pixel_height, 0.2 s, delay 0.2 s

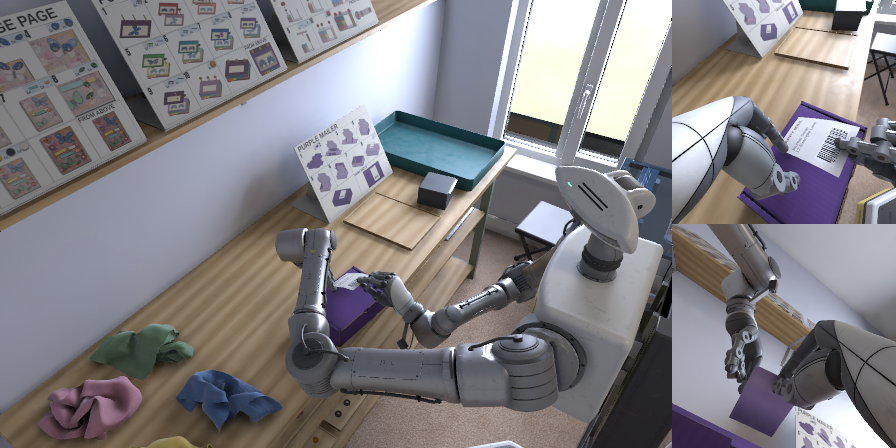R 62 1038 1045, -81 17 57, -13 -98 12, 0, tips 18 48 133, 18 57 135, 7 49 68, -11 46 60. L -21 1037 1044, 44 88 -18, 12 -26 -96, 17, tips 15 -28 135, 17 -74 135, 7 -47 80, -11 -44 71. Base. Camera 1172, -1 62 78, 100 1 0

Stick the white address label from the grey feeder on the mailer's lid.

R361284126500499500500t502532482i508462476m500500500r500499501 L331282135500500500500t500499499i500499500m500500500r500500500 B500500500
